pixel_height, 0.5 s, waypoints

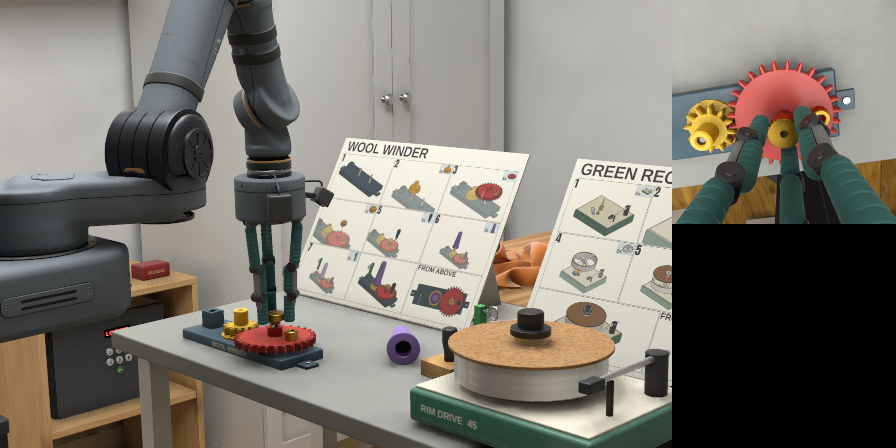R -99 414 1565, 0 100 1, 97 0 -25, 29. Base. Camera 482, 0 18 98, 100 2 0

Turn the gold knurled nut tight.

R273310068500466500509 B500500500
